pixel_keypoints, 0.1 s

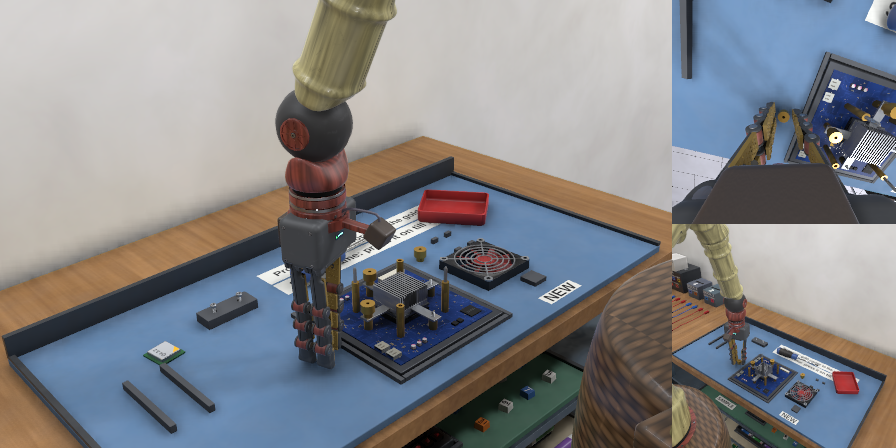R -14 142 987, 3 90 43, 49 -39 78, 27. Camera 596, -4 -90 -43

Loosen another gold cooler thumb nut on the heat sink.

R484540499
